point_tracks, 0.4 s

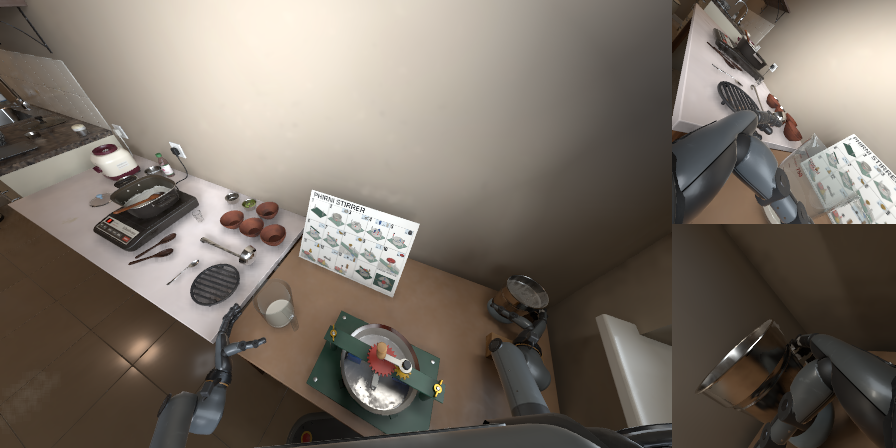R 601 270 754, -6 -54 84, 100 -3 6, 96, tips 17 -26 116, 30 118 116, 6 119 117, -19 119 114. L -265 305 691, 68 -50 54, 73 48 -49, 96, tips 17 26 116, 30 -119 116, 6 -120 117, -19 -119 114. Base. Head -4 46. Camera 804, 0 -69 -72
0: (543.7, 337.5, 0.653)
1: (497.0, 303.9, 0.751)
2: (529.8, 302.2, 0.758)
3: (0.017, -0.026, 0.116)
4: (0.030, 0.118, 0.116)
5: (0.006, 0.119, 0.117)
6: (-0.019, 0.119, 0.114)
10: (211.0, 353.4, 0.627)
11: (259.7, 335.3, 0.663)
12: (239.2, 309.3, 0.719)
13: (0.017, 0.026, 0.116)
14: (0.030, -0.119, 0.116)
15: (0.006, -0.120, 0.117)
16: (-0.019, -0.119, 0.114)
base: (0.000, 0.000, 0.000)
head: (-0.072, 0.802)

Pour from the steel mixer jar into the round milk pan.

0: (558.6, 355.5, 0.613)
1: (507.2, 317.5, 0.710)
2: (541.7, 315.6, 0.717)
3: (0.017, -0.025, 0.116)
4: (0.031, 0.118, 0.116)
10: (211.1, 353.3, 0.626)
11: (259.8, 335.2, 0.663)
12: (239.2, 309.2, 0.719)
14: (0.031, -0.118, 0.117)
16: (-0.020, -0.119, 0.114)
